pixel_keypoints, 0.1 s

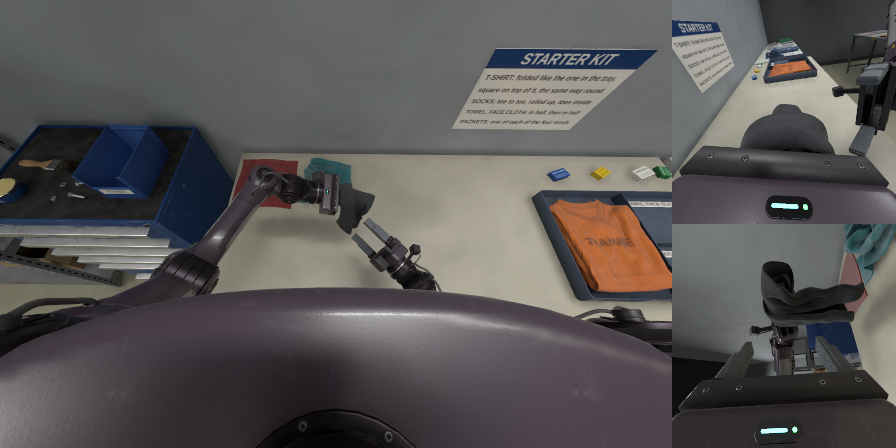R 74 20 625, -70 -70 15, -25 44 87, 90. L 75 -75 669, 97 11 22, -5 97 -24, 4. Base. Head 0 63. Camera 814, 0 -45 -89

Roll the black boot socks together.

R551552494527492494513517495 L485453500524465501524457498 B500500500 E500500
